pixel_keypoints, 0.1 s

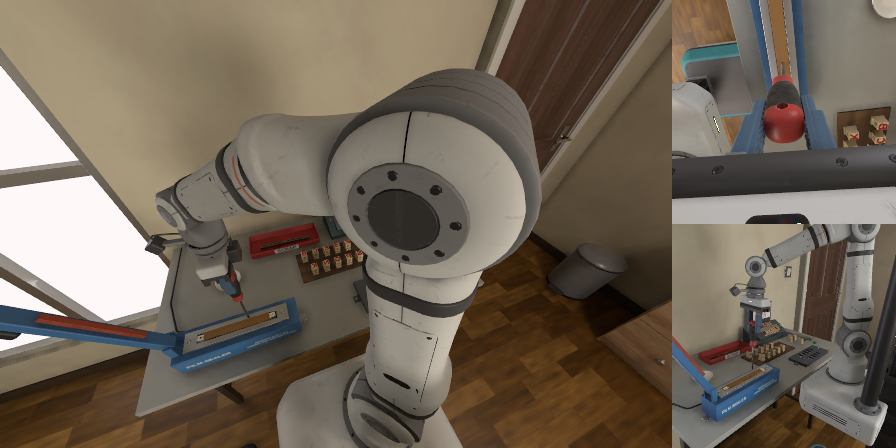R -242 133 514, -2 74 67, -30 -64 70, 31. Base. Camera 724, 0 -74 -67

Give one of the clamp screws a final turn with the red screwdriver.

R409521536422579553422569510 B500500500
